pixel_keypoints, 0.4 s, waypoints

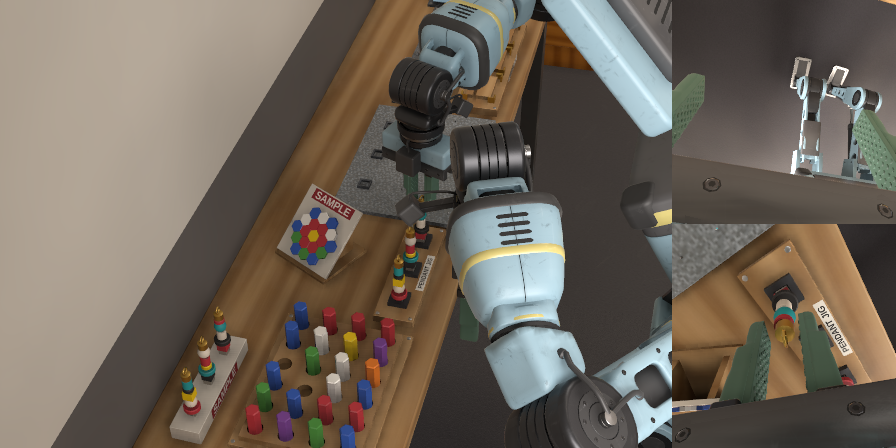R 132 -39 1731, 5 75 66, 80 36 -48, 23. L 171 84 1329, 5 75 66, 30 -64 71, 110. Base. Camera 2040, -5 -75 -66

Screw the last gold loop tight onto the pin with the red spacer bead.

R583368500570464492597457508 L646491500 B500500500
